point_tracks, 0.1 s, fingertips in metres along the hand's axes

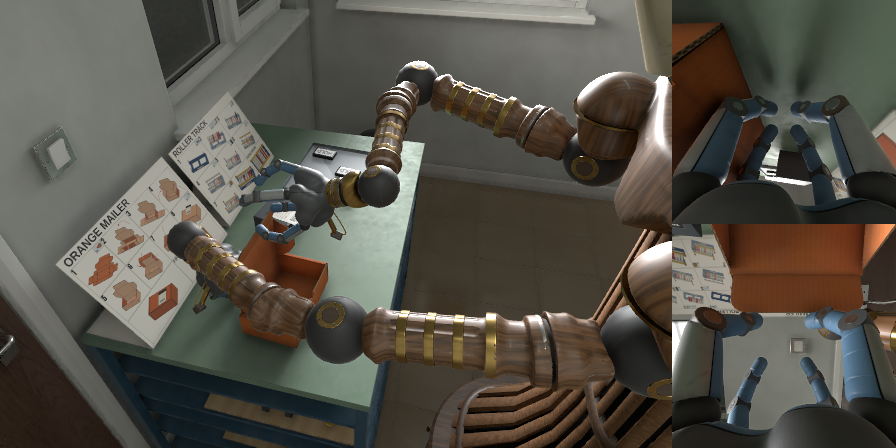R -164 -43 1013, -87 11 47, -48 -8 -87, 87, tips 0 -53 179, 53 0 179, 0 53 179, -53 0 179. L -245 169 1210, 26 47 84, -86 51 -2, 34, tips 0 27 179, 27 0 179, 0 -27 179, -28 0 179. Base. Camera 1783, -2 -74 -67
0: (307.0, 196.7, 0.956)
1: (275.7, 206.6, 1.059)
2: (245.9, 200.8, 0.966)
3 thumb: (0.000, -0.053, 0.179)
4 index: (0.053, 0.000, 0.179)
5 middle: (0.000, 0.053, 0.179)
6 ring: (-0.053, 0.000, 0.179)
10: (221.7, 268.7, 1.109)
11: (234.1, 291.5, 1.210)
12: (251.8, 281.1, 1.211)
13 thumb: (0.000, 0.027, 0.179)
14 index: (0.027, 0.000, 0.179)
15 middle: (0.000, -0.027, 0.179)
16 ring: (-0.028, 0.000, 0.179)
base: (0.000, 0.000, 0.000)

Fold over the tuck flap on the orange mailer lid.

0: (297.9, 192.3, 0.956)
1: (268.6, 203.5, 1.061)
2: (236.7, 197.4, 0.967)
3 thumb: (0.000, -0.055, 0.179)
4 index: (0.054, 0.000, 0.179)
5 middle: (0.000, 0.055, 0.179)
6 ring: (-0.055, 0.000, 0.179)
10: (221.6, 268.8, 1.110)
11: (234.0, 291.6, 1.210)
12: (251.6, 281.2, 1.211)
